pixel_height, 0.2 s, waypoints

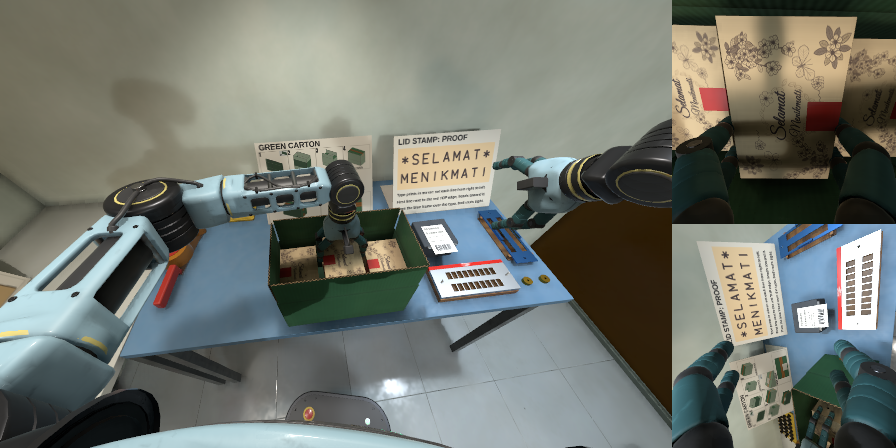R 340 297 334, 3 77 64, -4 64 -76, 104, tips 18 -60 131, 19 60 131, -19 60 131, -19 -60 131. L 12 490 338, 0 100 0, -99 0 -15, 93, tips 18 55 132, 19 -54 132, -19 -54 133, -19 55 132. Base. Head 6 49. Camera 669, 0 75 66, 100 0 0

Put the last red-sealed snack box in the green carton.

R507194372500500500499i500500501m500500501r500500500 L340251167500500500485t500482502i500531500m500531501r500469501 B500500500 E501500
